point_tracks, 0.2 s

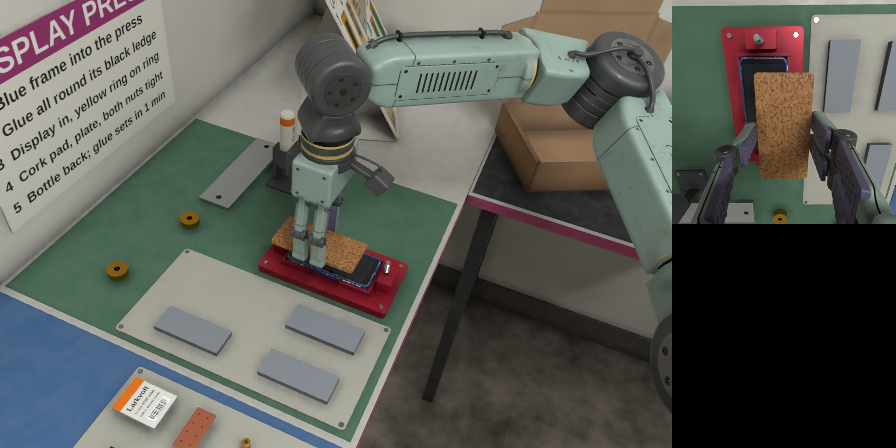R -21 16 815, -7 72 69, -42 61 -68, 55. Base. Camera 661, 6 -72 -69
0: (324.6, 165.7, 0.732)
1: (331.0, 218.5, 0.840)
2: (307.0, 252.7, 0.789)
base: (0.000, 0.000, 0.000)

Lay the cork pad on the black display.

0: (339.3, 170.9, 0.760)
1: (343.5, 222.5, 0.866)
2: (322.8, 253.9, 0.818)
